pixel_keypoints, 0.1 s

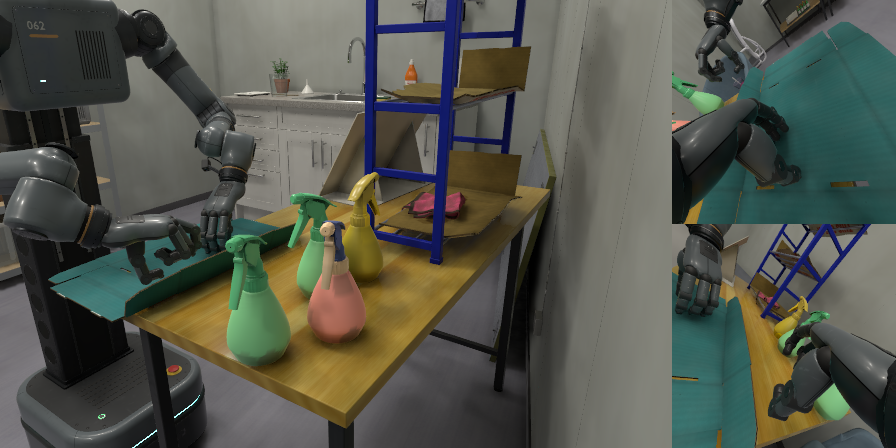R -264 73 792, 37 78 50, 82 -53 22, 29, tips 17 15 108, 27 78 109, 6 44 75, -13 40 66. L -263 40 1069, 2 94 34, 24 -33 91, 54, tips 17 -11 123, 27 -83 124, 6 -79 124, -16 -82 121. Base. Camera 413, -1 -94 -34

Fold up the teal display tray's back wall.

R287510483327599491352565490t500500500i500500500m500500500r500500500 L380460509391527502379542516t500493500i500503500m500499500r500500500 B500500500
